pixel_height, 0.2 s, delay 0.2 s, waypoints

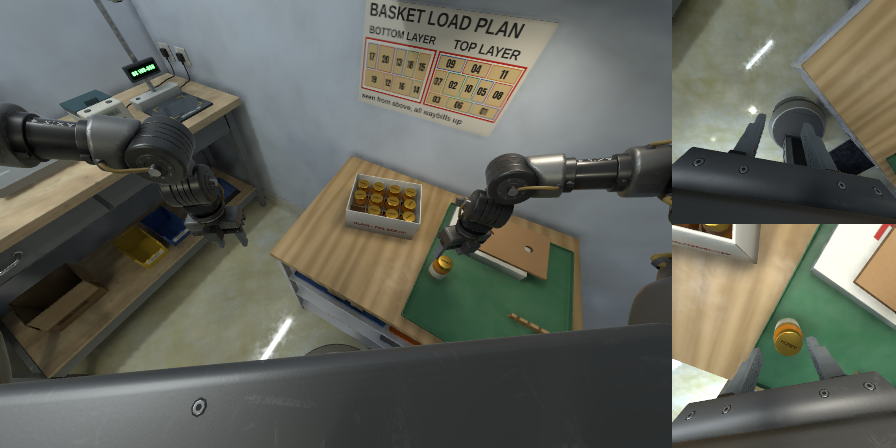R 334 594 313, 0 100 0, 98 0 18, 62. L -271 509 299, 0 100 0, 100 0 8, 50. Base. Head -5 55. Camera 729, 0 82 57, 100 0 0

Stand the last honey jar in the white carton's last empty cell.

R451255134500497500500 L232241221500500500500 B500500501 E499499
